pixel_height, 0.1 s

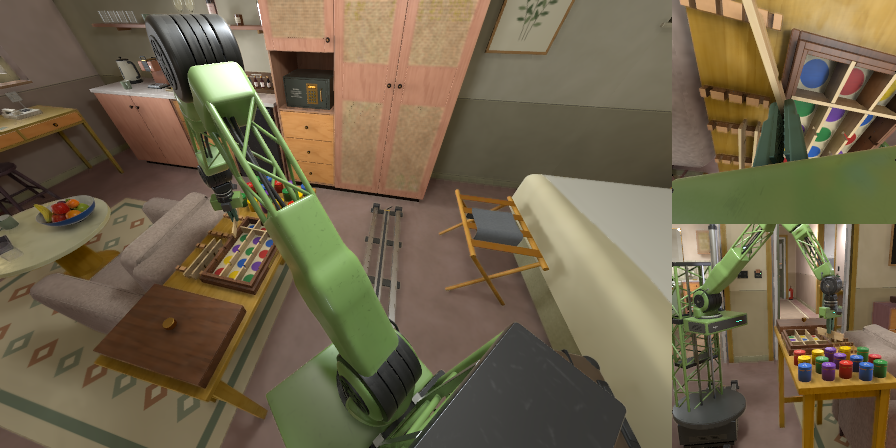R -440 677 715, 0 100 0, 97 0 23, 5. Base. Camera 754, 0 70 72, 100 0 0

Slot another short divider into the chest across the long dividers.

R237222076500480500495 B500500500
